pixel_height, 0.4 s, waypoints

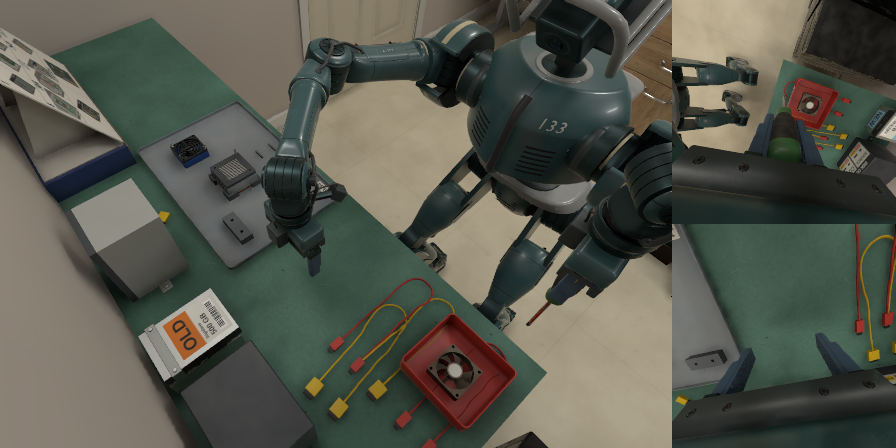R -77 673 409, 0 100 -1, 64 0 -76, 85. L 308 509 257, -2 100 1, -70 -1 -71, 29. Base. Camera 778, -1 82 58, 100 1 0

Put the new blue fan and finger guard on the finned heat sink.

R298252105 L567283270500500500471 B500437500
